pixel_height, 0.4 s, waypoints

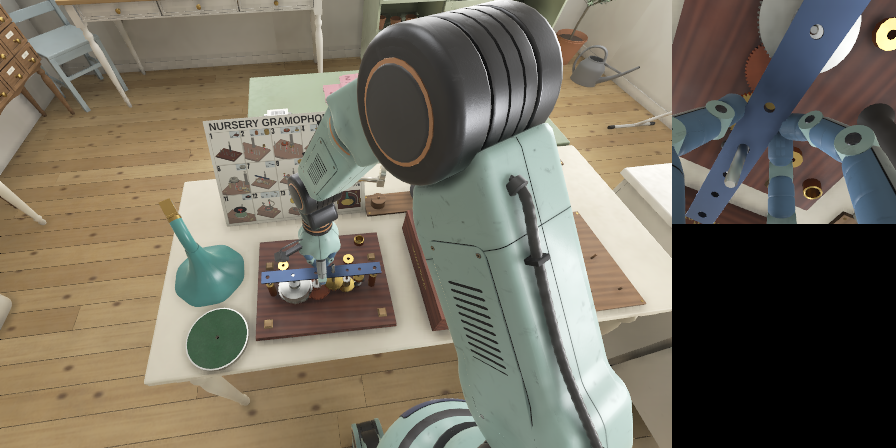R -36 656 358, 0 100 -5, -11 5 99, 18, tips 0 -38 148, 6 1 145, -7 1 145. Base. Head -8 54. Camera 759, 0 81 59, 100 0 0

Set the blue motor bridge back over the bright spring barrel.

R320266094497500499485t500510498i495494496m505493496 E499500
